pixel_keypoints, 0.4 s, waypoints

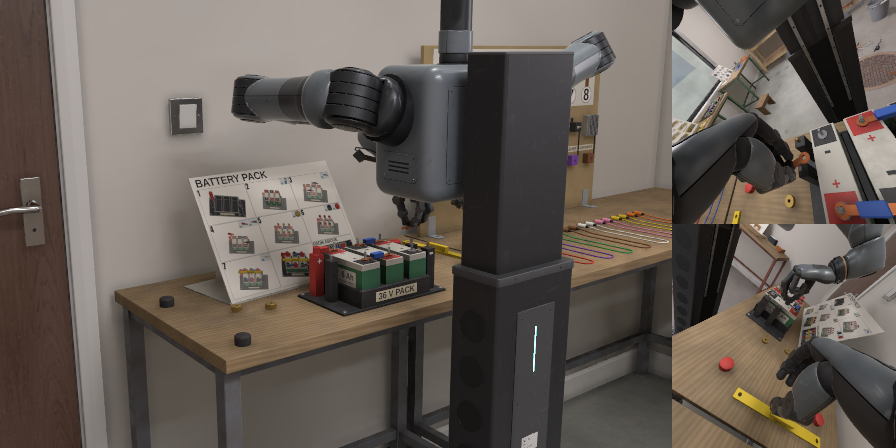R 348 -57 2033, 1 97 22, -80 14 -58, 26, tips 16 26 123, 25 68 124, 6 68 125, -13 41 66. L 175 -10 1798, 0 97 23, -86 -12 50, 9, tips 16 -34 124, 25 -58 125, 6 -59 125, -13 -42 57. Base. Camera 538, 0 -98 -22

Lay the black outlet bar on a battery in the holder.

R631399500634465499624468501t500499500i500500500m500500499r500500500 L585424466581500467587503466t503478492i499512496m500509496r500501501 B500500500
